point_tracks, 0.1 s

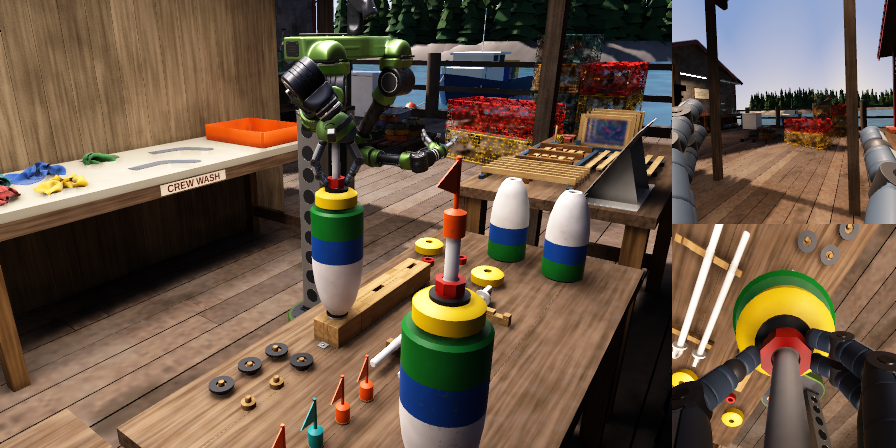R 2 -106 1194, 1 94 34, -100 -1 5, 36, tips 0 -27 145, 12 26 147, -12 27 146. L 468 -399 2319, 21 -67 72, 98 16 -13, 126, tips 0 75 145, 12 -74 147, -12 -74 147. Base. Camera 726, -1 -94 -34
0: (335.2, 125.8, 1.153)
1: (347.7, 177.6, 1.192)
2: (323.8, 177.6, 1.195)
3: (0.000, -0.027, 0.145)
4: (0.012, 0.026, 0.147)
5: (-0.012, 0.027, 0.146)
10: (436.6, 149.9, 2.233)
11: (454.7, 137.2, 2.309)
12: (422.3, 132.7, 2.329)
13: (0.000, 0.075, 0.145)
14: (0.012, -0.074, 0.147)
15: (-0.012, -0.074, 0.147)
base: (0.000, 0.000, 0.000)

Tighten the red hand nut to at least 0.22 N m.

0: (335.0, 126.6, 1.152)
1: (342.5, 179.3, 1.184)
2: (328.6, 177.3, 1.202)
3: (0.000, -0.014, 0.141)
4: (0.012, 0.016, 0.144)
5: (-0.012, 0.015, 0.143)
10: (436.6, 149.8, 2.233)
11: (454.6, 137.2, 2.309)
12: (422.2, 132.7, 2.329)
